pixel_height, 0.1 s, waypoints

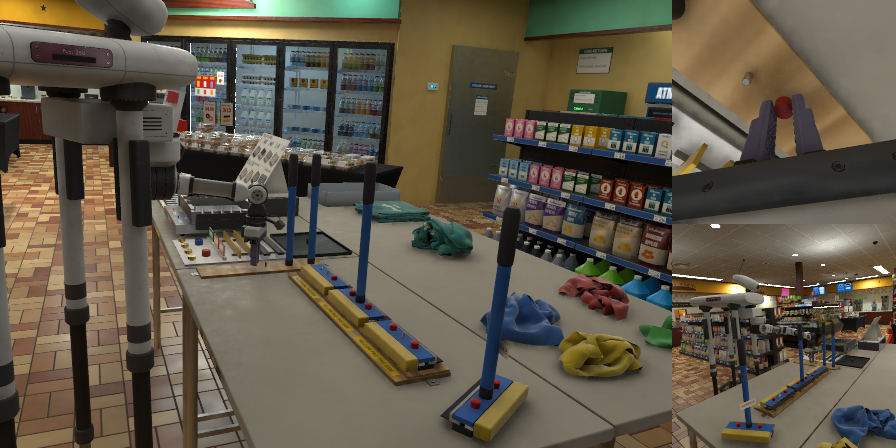R -230 547 1670, -1 100 -1, -11 -1 -99, 17. Base. Camera 583, 2 24 97, 100 -6 0

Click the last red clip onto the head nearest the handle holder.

R260249076500483500483 B500500500
